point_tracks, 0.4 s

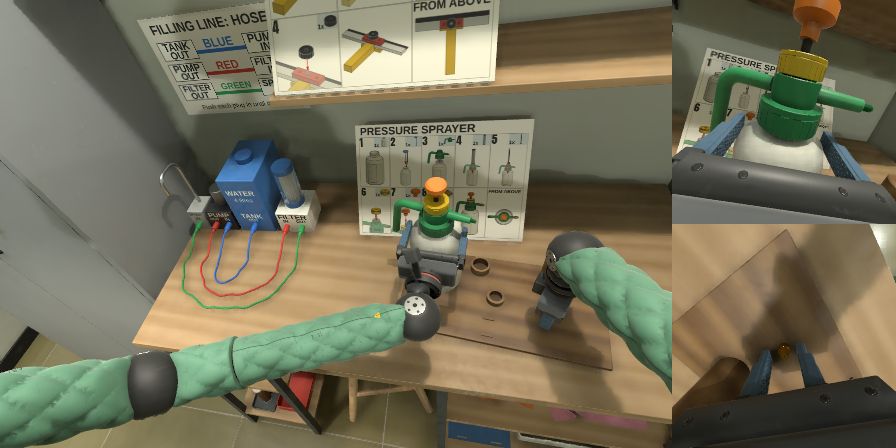R 447 191 814, 19 65 73, -62 66 -43, 34. L 214 14 833, 32 -75 58, 93 12 -35, 104. Base. Camera 842, -19 -65 -73
0: (562.2, 283.4, 0.726)
1: (553.4, 304.6, 0.826)
2: (543.5, 324.4, 0.803)
10: (424.5, 275.8, 0.763)
11: (465.4, 233.2, 0.810)
12: (406.2, 225.8, 0.855)
base: (0.000, 0.000, 0.000)

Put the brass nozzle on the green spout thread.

0: (560.9, 286.9, 0.734)
1: (552.4, 307.4, 0.834)
2: (542.5, 327.0, 0.811)
10: (424.3, 276.4, 0.765)
11: (461.4, 233.5, 0.815)
12: (409.3, 227.0, 0.854)
